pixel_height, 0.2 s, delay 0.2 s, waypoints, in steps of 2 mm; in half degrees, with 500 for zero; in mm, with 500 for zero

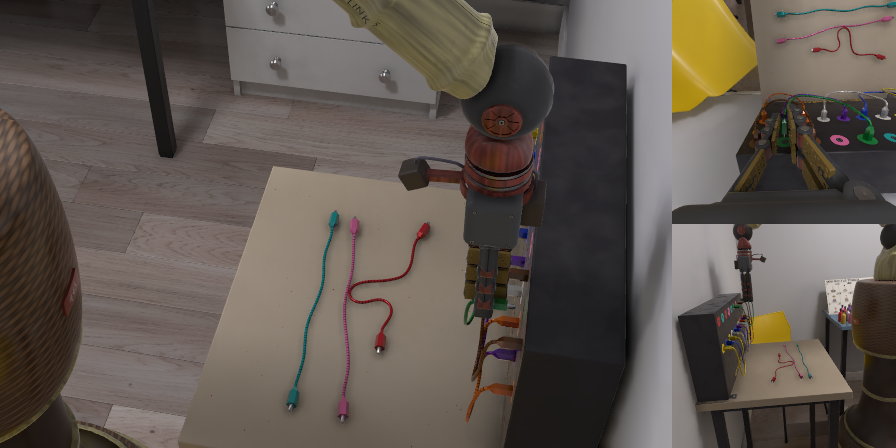R 153 854 698, 3 100 -1, 19 0 98, 12. Camera 1878, -1 73 69, 100 1 0

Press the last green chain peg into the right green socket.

R485294512500501500495
